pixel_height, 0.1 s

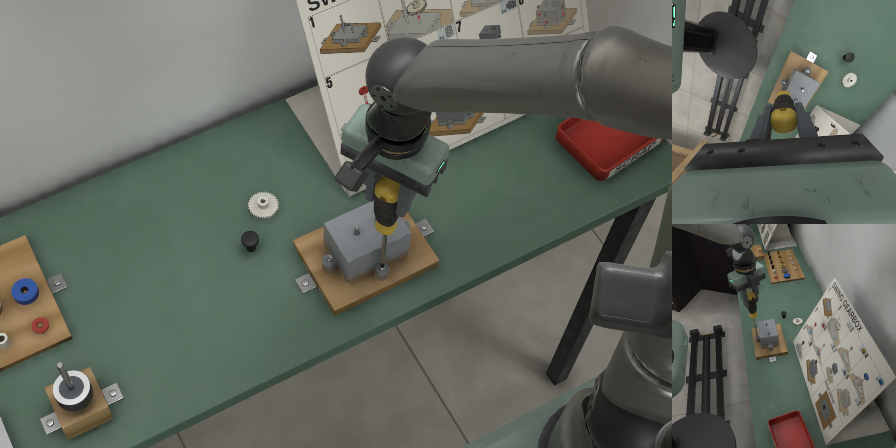R 75 1119 690, -2 100 -3, -86 0 51, 31. Camera 1331, 1 86 50, 100 -1 0

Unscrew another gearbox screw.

R388198209499477500490
